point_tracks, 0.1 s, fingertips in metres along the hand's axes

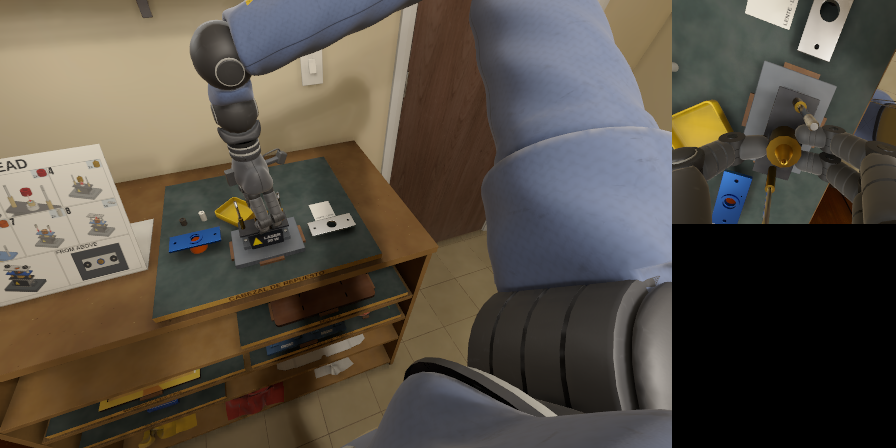R -176 -12 700, 0 71 70, 57 58 -59, 25, tips 0 -27 158, 15 21 160, -15 22 160. Base. Camera 587, 0 -71 -70
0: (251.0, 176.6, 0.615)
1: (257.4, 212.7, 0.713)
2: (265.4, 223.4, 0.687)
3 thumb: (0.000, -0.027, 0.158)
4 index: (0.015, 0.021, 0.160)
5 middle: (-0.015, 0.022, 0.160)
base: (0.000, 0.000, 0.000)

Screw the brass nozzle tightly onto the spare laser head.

0: (251.1, 176.2, 0.616)
1: (261.2, 213.5, 0.710)
2: (261.4, 222.1, 0.689)
3 thumb: (0.000, -0.018, 0.155)
4 index: (0.015, 0.014, 0.157)
5 middle: (-0.015, 0.014, 0.157)
